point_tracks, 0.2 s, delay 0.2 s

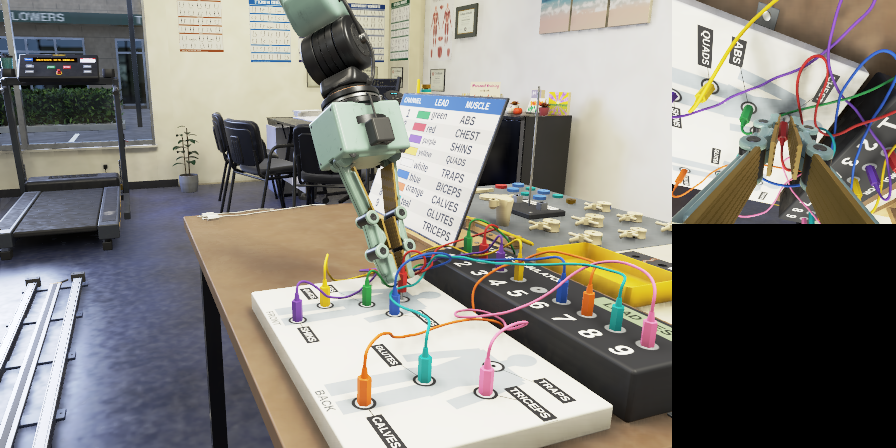R 84 61 813, 25 96 -15, 85 -14 51, 12. Base. Camera 1117, 0 -97 -25
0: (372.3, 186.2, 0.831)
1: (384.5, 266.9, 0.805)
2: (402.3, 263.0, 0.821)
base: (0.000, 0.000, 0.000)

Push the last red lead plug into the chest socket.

0: (372.1, 188.9, 0.832)
1: (387.8, 268.9, 0.809)
2: (398.8, 266.4, 0.819)
